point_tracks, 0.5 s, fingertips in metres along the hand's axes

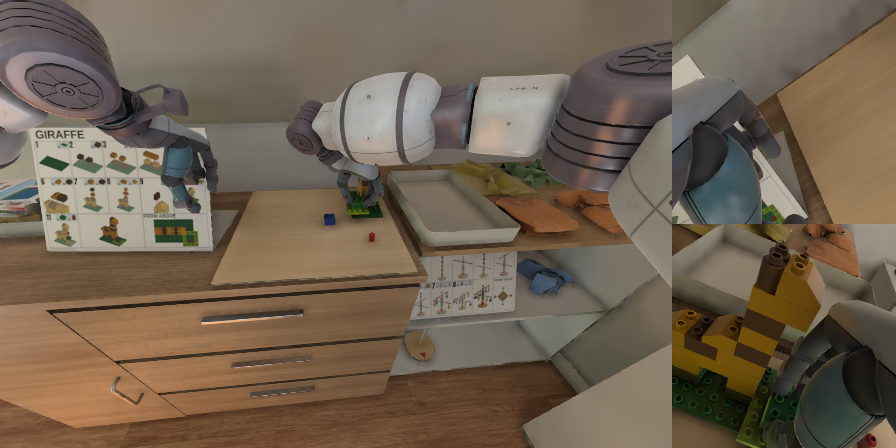R 64 -74 657, 2 67 75, 100 -2 0, 26, tips 22 34 153, 31 80 155, 6 81 154. L -267 -56 452, -1 81 59, 6 59 -81, 40, tips 22 -16 145, 22 -100 147, 9 -54 93. Base. Camera 1247, 0 -81 -59
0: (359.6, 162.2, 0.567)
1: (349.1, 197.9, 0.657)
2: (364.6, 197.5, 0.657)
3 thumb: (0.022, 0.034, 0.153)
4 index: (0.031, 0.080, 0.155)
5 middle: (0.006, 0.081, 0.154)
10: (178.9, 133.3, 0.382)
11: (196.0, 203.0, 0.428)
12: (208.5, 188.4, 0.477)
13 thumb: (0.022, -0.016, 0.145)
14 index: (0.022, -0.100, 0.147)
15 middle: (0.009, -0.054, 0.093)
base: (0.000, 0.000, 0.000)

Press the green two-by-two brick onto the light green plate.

0: (359.5, 167.4, 0.576)
1: (351.7, 201.9, 0.666)
2: (362.0, 201.6, 0.666)
3 thumb: (0.025, 0.063, 0.144)
4 index: (0.030, 0.060, 0.147)
5 middle: (0.006, 0.073, 0.150)
10: (179.4, 133.4, 0.382)
11: (196.4, 203.0, 0.429)
12: (208.9, 188.4, 0.477)
13 thumb: (0.021, -0.016, 0.146)
14 index: (0.022, -0.101, 0.147)
15 middle: (0.009, -0.054, 0.092)
